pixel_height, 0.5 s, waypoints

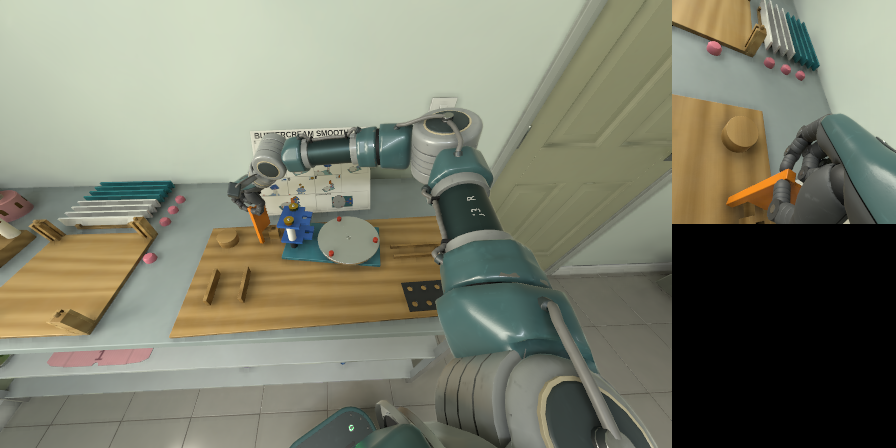R -237 430 460, -3 100 1, -89 -4 46, 1, tips 18 34 106, 20 56 108, 6 44 69, -10 40 62, -21 39 56. Base. Head -29 46. Camera 563, 0 72 69, 100 0 0

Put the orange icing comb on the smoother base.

R246183229500515496499t501509496i501491496m500500494r500500496l500501496 B500500500 E501500
